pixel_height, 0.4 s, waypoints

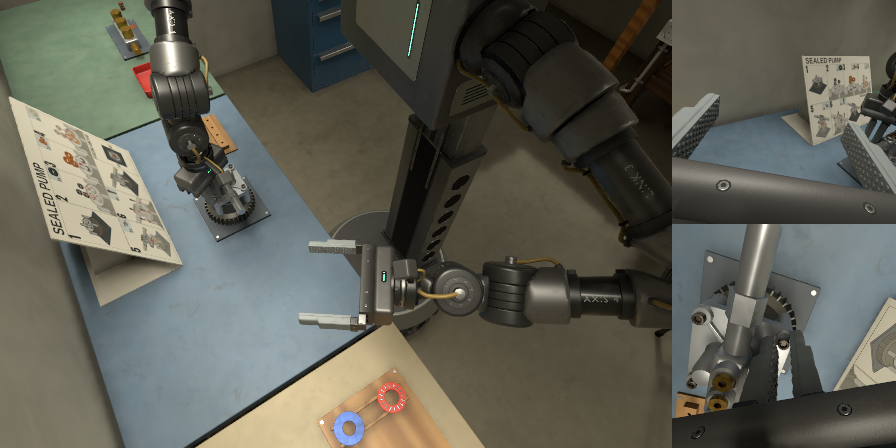R -272 751 549, 0 100 0, -45 0 -89, 12. L -30 564 256, -99 7 8, 8 5 100, 110. Base. Camera 868, 1 84 54, 100 -1 0

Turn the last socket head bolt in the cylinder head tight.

R213196118500435500488 L312280304
